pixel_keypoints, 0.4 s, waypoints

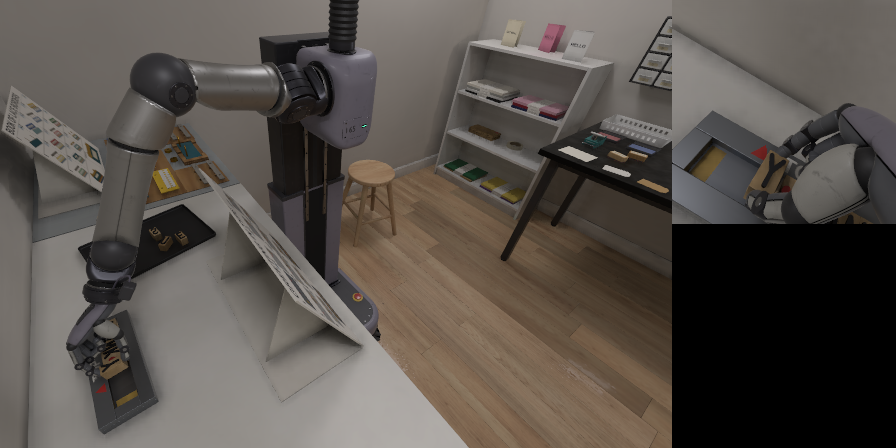R -400 247 562, 32 89 33, -80 44 -41, 19, tips 13 17 104, 13 61 105, 6 38 53, -9 35 47. Base. Camera 1416, 4 -78 -63

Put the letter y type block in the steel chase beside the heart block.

R238630516285704507271716518t501512497i502488497m500500500r500500500 B500500500
